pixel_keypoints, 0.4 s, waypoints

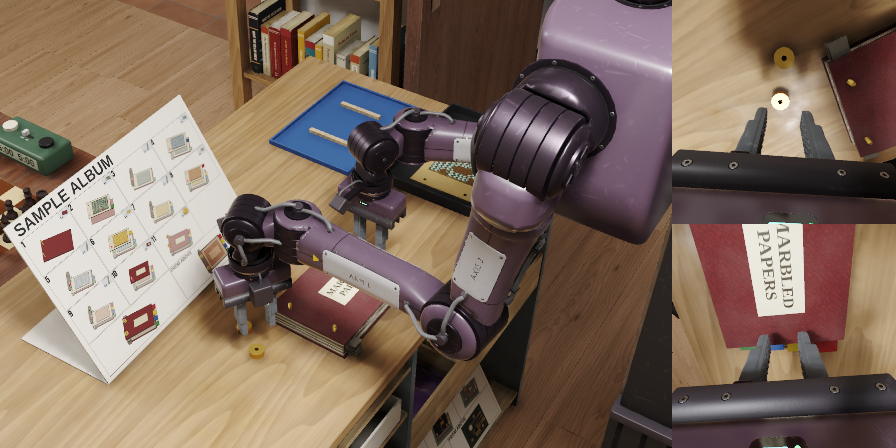R 60 34 1692, 0 76 65, -83 -36 43, 30. L -127 156 1547, 1 76 65, 91 -28 31, 36. Base. Camera 1204, 0 -76 -65

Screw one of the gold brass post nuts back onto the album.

R534449498544537499520521499 L414565499435638499403655499 B500502500
